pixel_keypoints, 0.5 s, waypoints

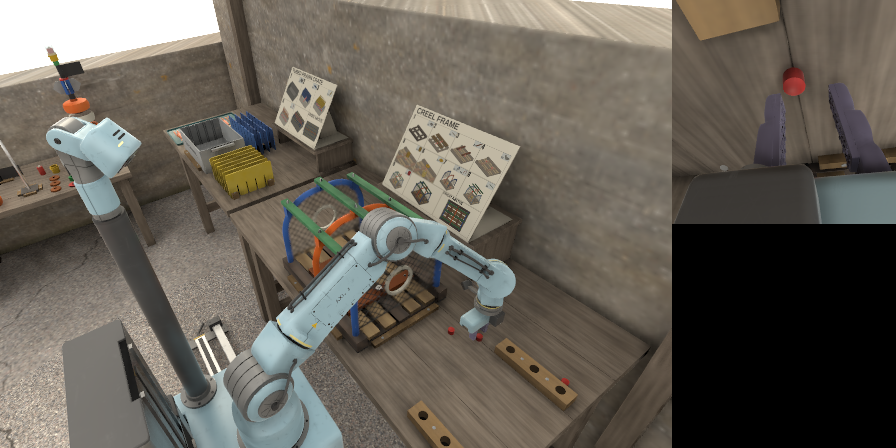R 400 285 1095, 7 79 60, -84 38 -40, 32. Base. Camera 950, -8 -80 -60

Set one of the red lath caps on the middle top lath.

R652616514652653512639667513
